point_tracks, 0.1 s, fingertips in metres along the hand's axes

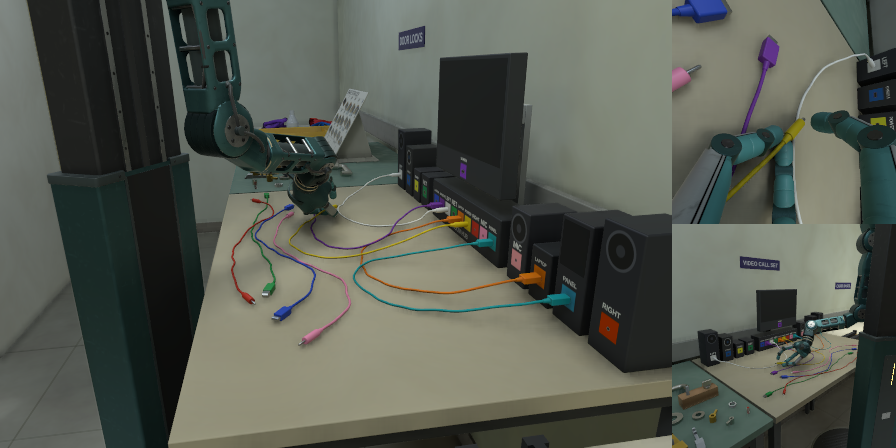R -19 -37 1242, 36 34 87, 90 -37 -22, 22, tips 0 -10 153, 34 19 153, -8 4 153. Base. Camera 1210, -3 -95 -30
0: (308.3, 189.4, 1.137)
1: (320.1, 211.5, 1.246)
2: (334.9, 205.2, 1.237)
3 thumb: (0.000, -0.010, 0.153)
4 index: (0.034, 0.019, 0.153)
5 middle: (-0.008, 0.004, 0.153)
base: (0.000, 0.000, 0.000)

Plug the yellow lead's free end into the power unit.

0: (307.1, 195.9, 1.133)
1: (320.5, 212.0, 1.246)
2: (334.9, 205.5, 1.235)
3 thumb: (0.000, -0.011, 0.153)
4 index: (0.033, 0.019, 0.152)
5 middle: (-0.007, 0.004, 0.153)
